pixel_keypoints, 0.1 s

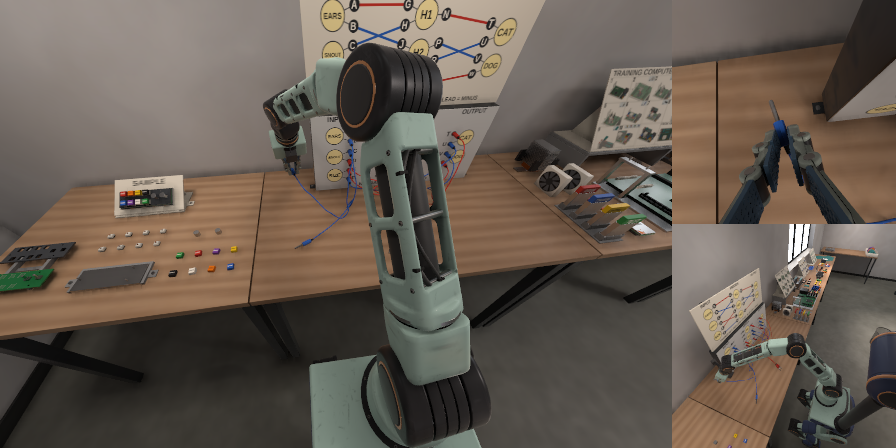R -153 -195 798, -9 27 96, 96 -23 16, 13. Base. Head -7 47. Camera 592, 0 -68 -74

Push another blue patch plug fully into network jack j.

R457379423457412435463411433 E500500
